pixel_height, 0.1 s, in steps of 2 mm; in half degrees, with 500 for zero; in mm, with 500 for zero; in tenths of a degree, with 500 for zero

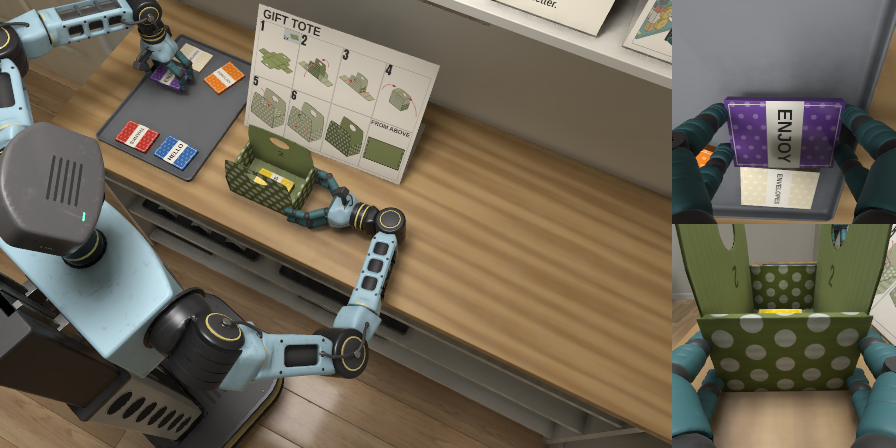R -61 1097 581, -88 17 44, 45 0 89, 103, tips 18 -58 131, 19 61 131, -19 60 132, -19 -58 132. L -413 1089 926, 0 100 0, -91 0 41, 84, tips 18 51 132, 19 -50 132, -19 -50 132, -19 50 132. Base. Camera 1929, 1 91 42, 100 -1 0

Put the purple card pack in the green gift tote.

R303194416500500500485t500533502i501454501m501460501r501537501 L166067433500500500485t500493501i500514500m500514500r500484500 B500500500
